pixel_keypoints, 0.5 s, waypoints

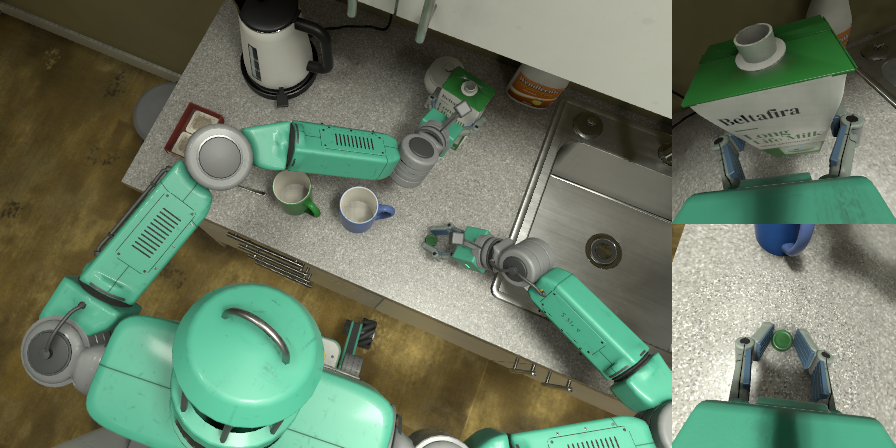R 205 32 1047, -63 -16 76, 48 -85 21, 27. L 252 -238 1009, 54 -58 61, 80 58 -14, 91. Base. Camera 1043, 0 -24 -97

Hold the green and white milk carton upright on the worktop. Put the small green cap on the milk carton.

R642538500593527503597515497 L597367500642346500601305499 B500500500
